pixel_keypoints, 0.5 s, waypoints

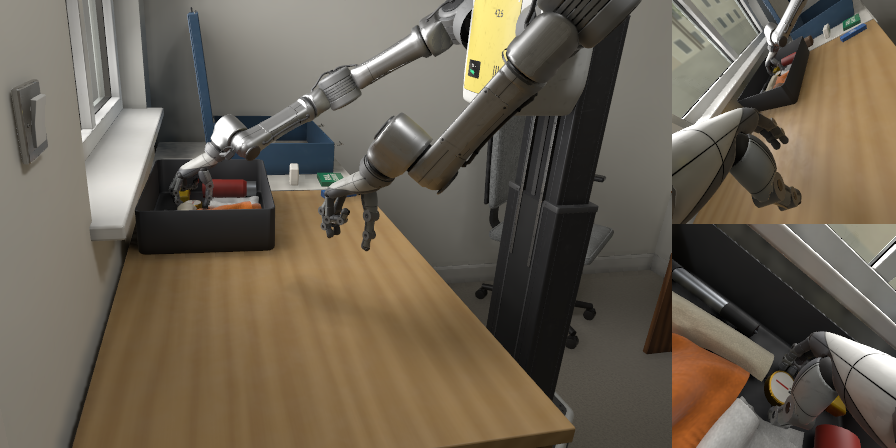R -409 -61 1573, -6 93 36, -98 1 -20, 55, tips 13 15 134, 25 86 135, 7 86 135, -11 44 70. L 27 22 1051, -5 93 36, 74 27 -61, 69, tips 12 -8 134, 26 -93 135, 7 -94 136, -11 -44 71. Base. Camera 551, 5 -93 -36

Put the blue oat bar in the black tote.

R356379488371442488343441488t500500500i500500500m500499500r500500501 L517426500532527498495505502t501500500i500500500m500500500r500500500 B500500500
